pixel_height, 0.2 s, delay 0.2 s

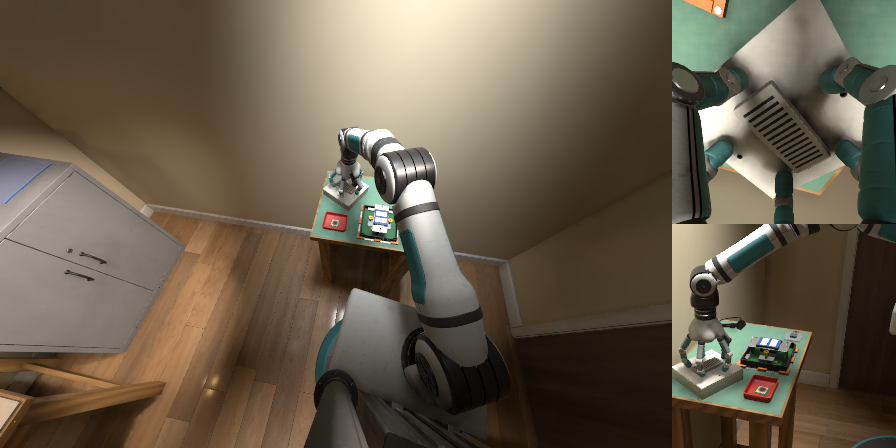R 50 777 658, 0 100 0, -76 0 66, 96, tips 0 -56 147, 53 -17 147, 33 45 147, -33 45 147, -53 -17 147. Camera 834, 0 86 51, 100 0 0

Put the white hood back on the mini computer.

R346185053500500500492t500505500i495501500m497495500r503496500l505502500
